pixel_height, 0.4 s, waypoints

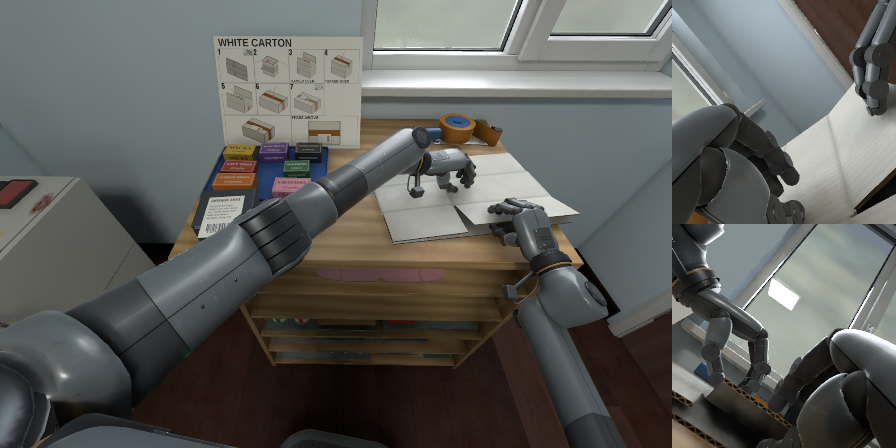R 362 459 441, -12 51 85, -7 -86 51, 20, tips 18 19 123, 24 58 125, 6 53 124, -13 52 121. L 312 461 549, 53 84 13, -81 55 -21, 12, tips 17 -32 123, 25 -61 125, 6 -61 125, -14 -62 121. Base. Camera 498, 0 74 67, 100 0 0

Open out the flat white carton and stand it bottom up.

R495217033499500500493t499510500i500494499m500496499r501499500 L450177063500504501512t500512503i500500500m500500500r500500500 B500500500
